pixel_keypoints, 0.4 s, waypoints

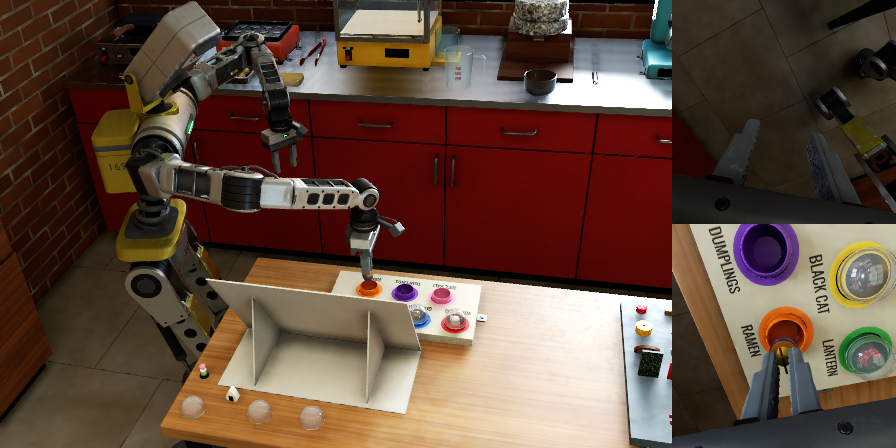R 76 106 1844, 7 83 55, -25 55 -80, 11. L -149 -173 2214, 7 83 55, -81 37 -46, 45. Base. Camera 2034, -7 -83 -55

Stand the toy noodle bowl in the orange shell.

R528506501531563499529571503 L444356500 B500500500
